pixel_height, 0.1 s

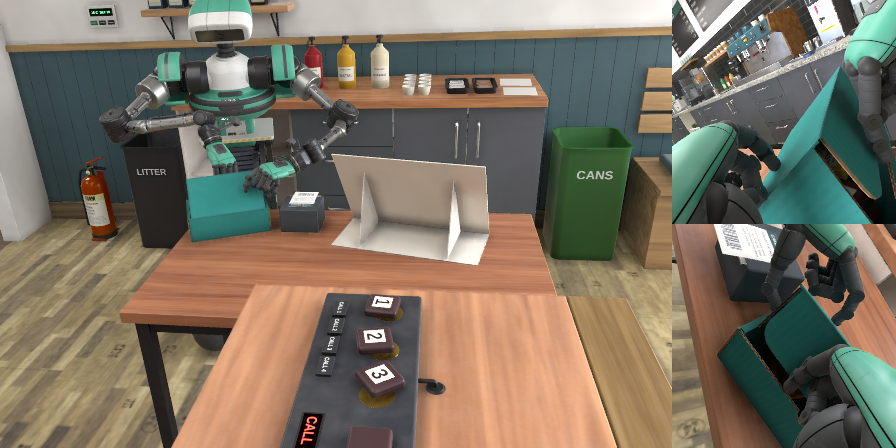R -381 716 1853, -3 100 5, 59 6 -81, 65, tips 15 -12 123, 15 92 126, 6 44 74, -9 40 66, -21 39 60. L -282 713 1753, -54 83 -10, 68 50 54, 43, tips 15 -7 118, 14 -87 119, 6 -43 74, -10 -40 66, -22 -39 59. Base. Camera 814, -2 43 90, 100 5 0

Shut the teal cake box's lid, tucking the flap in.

R231179111507499499508t500500500i500516496m500500500r500500500l500501500 L255197083502501499485t501494498i502521497m500502503r500499500l500500500 B500500500
